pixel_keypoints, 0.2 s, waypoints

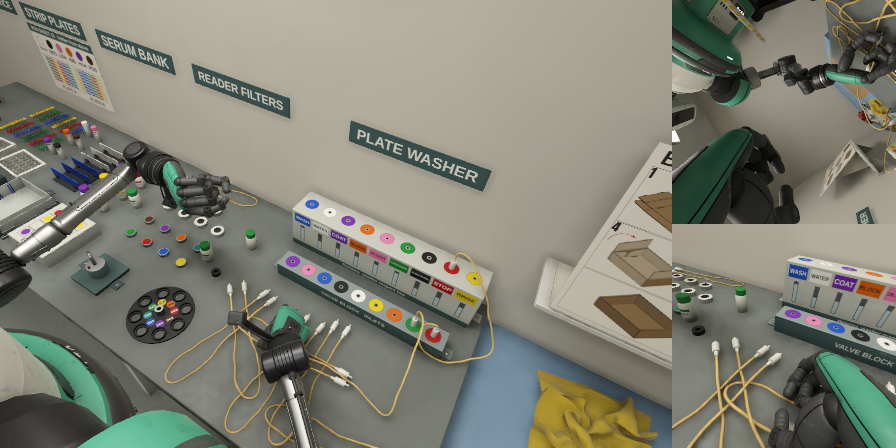R -145 231 808, -50 46 74, 41 -62 66, 6, tips 17 32 106, 18 63 108, 6 44 74, -10 40 66, -22 39 60. L -198 -58 717, 100 -6 0, -4 -70 71, 6, tips 17 -32 106, 18 -62 108, 6 -44 74, -10 -40 66, -21 -39 59. Base. Camera 754, 7 -71 -70

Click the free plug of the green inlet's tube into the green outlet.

R453640506428668508432656503t500500500i500500500m500500499r500500500l500500500 L333459499396449496394459502t500500500i500500500m499500500r500500500l500500500 B500500500
